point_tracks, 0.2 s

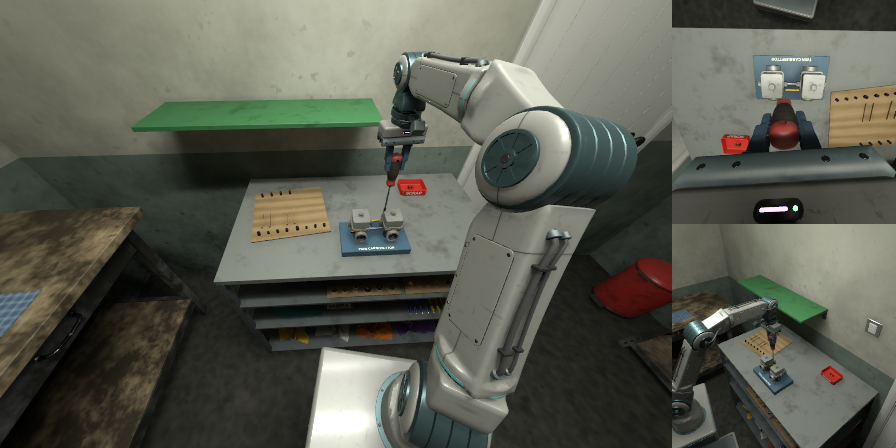R 165 -165 633, 0 68 73, -99 11 -11, 31. Camera 671, 0 -69 -72
0: (403.0, 121.6, 0.545)
1: (402.1, 163.9, 0.636)
2: (384.8, 165.5, 0.630)

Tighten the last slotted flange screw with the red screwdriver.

0: (412.8, 114.0, 0.535)
1: (407.8, 157.2, 0.629)
2: (395.4, 160.7, 0.616)
